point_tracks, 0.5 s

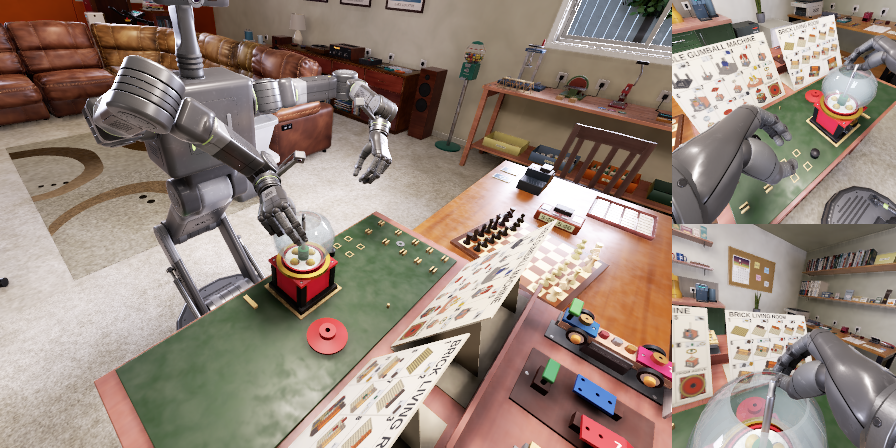R -78 32 700, 51 86 8, -1 9 -100, 0, tips 15 40 124, 23 51 124, 7 53 125, -10 42 56, -22 42 51. L 74 -145 942, -54 79 28, -45 -55 70, 27, tips 15 -26 125, 23 -68 125, 6 -68 125, -10 -40 66, -21 -39 59. Base. Camera 680, 7 -80 -59
0: (271.9, 190.5, 0.691)
1: (300.4, 236.5, 0.710)
2: (299.3, 237.8, 0.690)
3: (0.015, 0.040, 0.124)
4: (0.023, 0.051, 0.124)
5: (0.007, 0.053, 0.125)
6: (-0.010, 0.042, 0.056)
7: (-0.022, 0.042, 0.051)
10: (382.9, 140.0, 0.908)
11: (355.6, 171.2, 0.958)
12: (363.5, 178.1, 0.925)
13: (0.015, -0.026, 0.125)
14: (0.023, -0.068, 0.125)
15: (0.006, -0.068, 0.125)
16: (-0.010, -0.040, 0.066)
17: (-0.021, -0.039, 0.059)
base: (0.000, 0.000, 0.000)

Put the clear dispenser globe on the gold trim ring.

0: (270.5, 194.6, 0.686)
1: (299.1, 240.6, 0.709)
2: (298.0, 242.3, 0.689)
3: (0.018, 0.061, 0.115)
4: (0.022, 0.045, 0.122)
5: (0.005, 0.042, 0.118)
6: (-0.010, 0.043, 0.056)
7: (-0.021, 0.041, 0.052)
10: (382.8, 140.0, 0.908)
11: (355.6, 171.1, 0.958)
12: (363.4, 178.1, 0.925)
13: (0.015, -0.025, 0.125)
14: (0.024, -0.067, 0.125)
16: (-0.010, -0.040, 0.065)
